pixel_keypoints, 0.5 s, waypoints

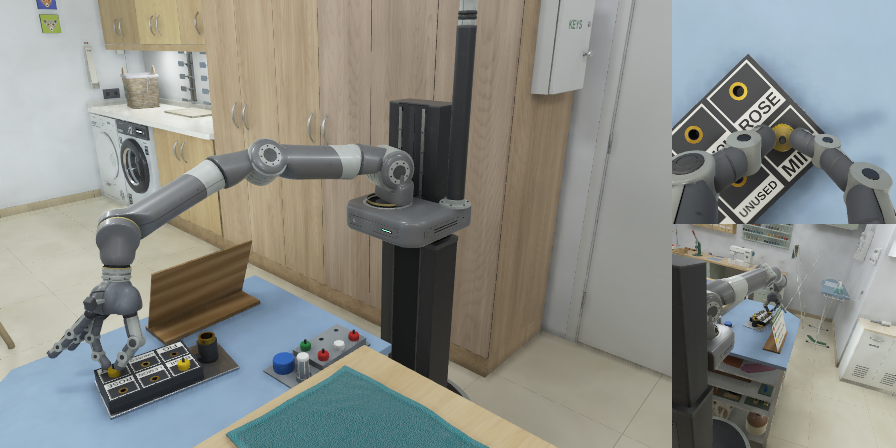R -488 296 1126, -6 100 1, -98 -6 19, 11, tips 0 -19 176, 30 123 159, 0 15 178, -30 124 157. Base. Camera 737, -1 -94 -34

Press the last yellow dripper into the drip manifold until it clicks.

R282629505283711506275709504t500508498i500501499m500489496r500498502 B500500500
